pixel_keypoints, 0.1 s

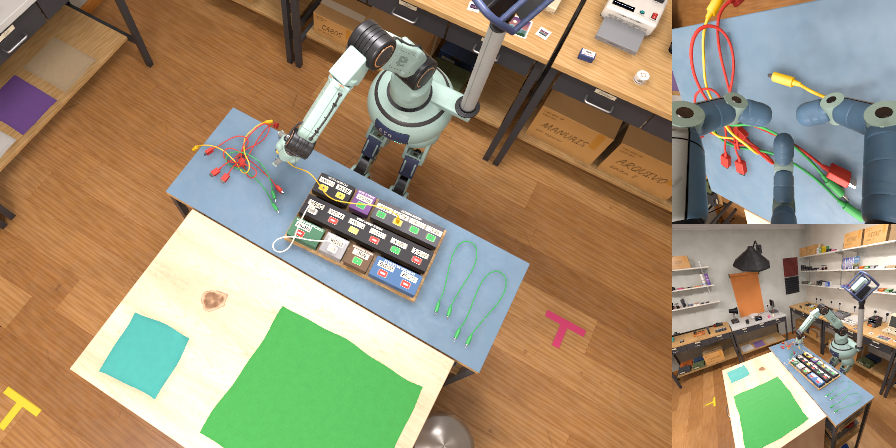R -178 -249 1774, -29 -4 96, 32 94 14, 23, tips 0 -20 132, 17 10 133, -17 10 133. Base. Camera 1626, 2 -38 -92

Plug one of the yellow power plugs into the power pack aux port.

R456392513444382509451403513t500500500i500500500m500500500 B500500500
